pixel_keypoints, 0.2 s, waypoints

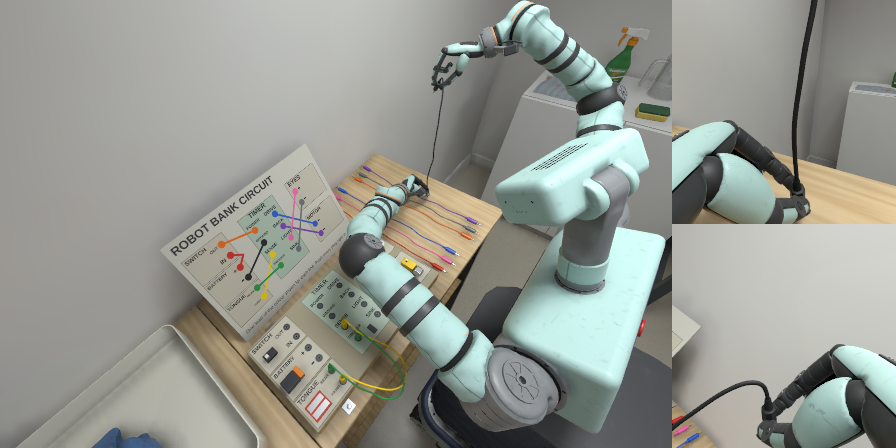R 257 -355 760, -39 71 58, -86 -51 5, 2, tips 13 28 104, 14 48 105, 6 38 55. L 284 -105 957, 82 26 52, 6 85 -53, 1, tips 13 -28 104, 14 -48 106, 6 -37 56. Base. Camera 1568, -9 -64 -77

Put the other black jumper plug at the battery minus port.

R630212499602292499598287498t501506498i501495498m500500500 L561429495589450498587445493t501489496i502512496m500500498 B500500500
